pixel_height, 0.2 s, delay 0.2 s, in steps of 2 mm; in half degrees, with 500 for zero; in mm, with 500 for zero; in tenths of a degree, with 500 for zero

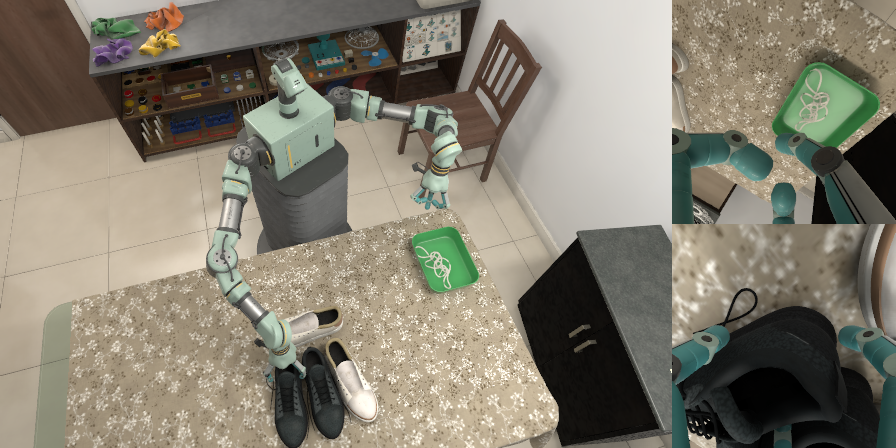R -192 1506 344, 2 98 -20, 81 10 58, 106, tips 0 -61 147, 53 31 147, -53 29 147. L 303 1253 836, -12 95 -28, 27 30 92, 9, tips 0 0 147, 16 -9 109, -16 -10 109. Base. Camera 1564, -1 85 52, 100 1 0

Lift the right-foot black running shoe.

R286367028500500500489t500509500i493496500m508498500 L427205155500500500499t500500500i500500500m500500500 B500500500
